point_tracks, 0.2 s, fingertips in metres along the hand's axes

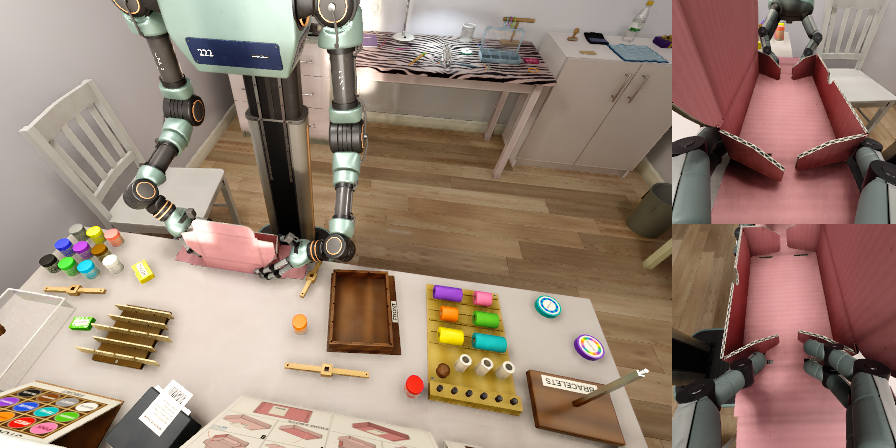R -378 60 999, 63 60 50, -16 73 -66, 38, tips 0 -27 145, 12 28 146, -12 28 146. L -200 97 978, -90 14 42, 20 -73 65, 117, tips 0 75 144, 12 -59 150, -12 -59 147. Base. Camera 817, 1 -67 -74
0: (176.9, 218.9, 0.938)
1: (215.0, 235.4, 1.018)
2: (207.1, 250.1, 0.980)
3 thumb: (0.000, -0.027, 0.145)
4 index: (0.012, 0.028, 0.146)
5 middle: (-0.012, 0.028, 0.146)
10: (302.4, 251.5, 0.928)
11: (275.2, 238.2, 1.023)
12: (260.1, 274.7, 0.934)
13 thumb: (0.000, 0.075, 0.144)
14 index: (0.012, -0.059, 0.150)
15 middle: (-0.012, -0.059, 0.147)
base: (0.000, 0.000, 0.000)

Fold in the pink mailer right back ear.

0: (176.9, 219.4, 0.937)
1: (215.2, 235.5, 1.018)
2: (207.0, 251.0, 0.977)
3 thumb: (0.000, -0.030, 0.146)
4 index: (0.012, 0.029, 0.146)
5 middle: (-0.012, 0.029, 0.147)
10: (301.6, 251.6, 0.929)
11: (273.8, 240.0, 1.019)
12: (260.3, 272.4, 0.939)
13 thumb: (0.000, 0.054, 0.150)
14 index: (0.012, -0.053, 0.152)
15 middle: (-0.012, -0.028, 0.147)
